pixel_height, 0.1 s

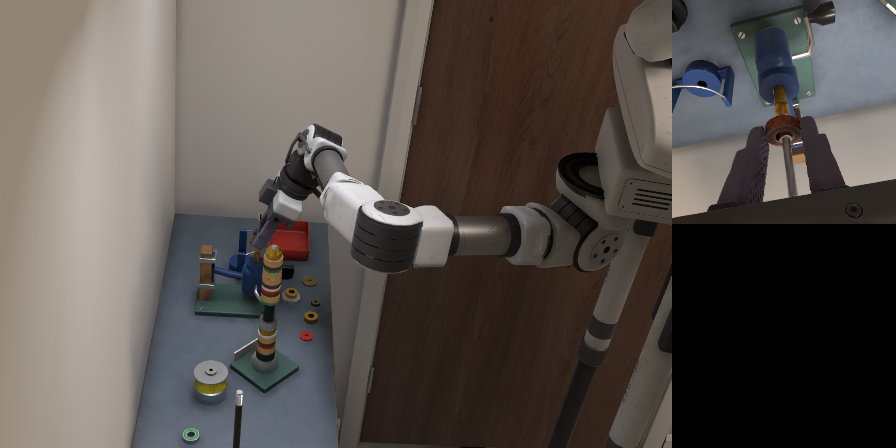R -36 1027 1436, -42 91 -2, 4 -1 -100, 27. Camera 1189, 6 56 82, 99 -10 0

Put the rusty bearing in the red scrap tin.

R260220199500500500474
